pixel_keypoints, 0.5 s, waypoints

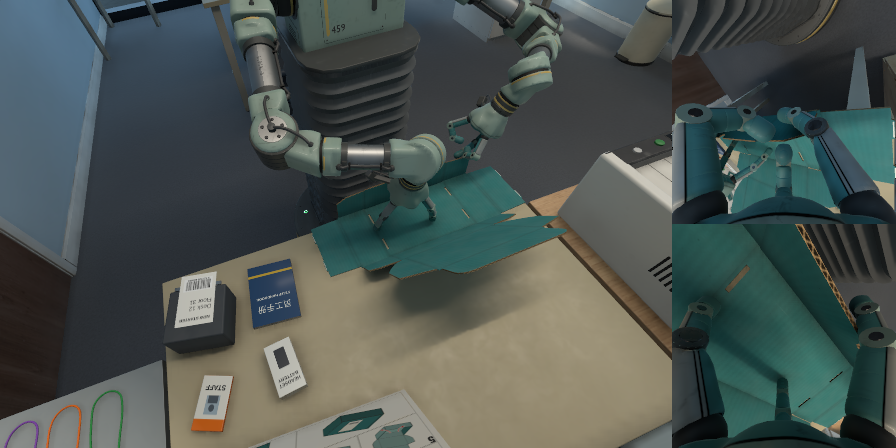R 166 -44 853, 2 34 94, 76 -62 21, 142, tips 0 -82 146, 72 42 146, -74 40 145. L 334 -192 905, -41 57 72, 83 -10 55, 10, tips 0 0 147, 16 -10 108, -16 -10 108. Base. Camera 704, -7 -58 -81

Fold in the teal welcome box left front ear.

R571449510540504513583449508t500501500i495498502m505502502 L664354474634406480625406474t500500500i499501500m501500501 B500500500
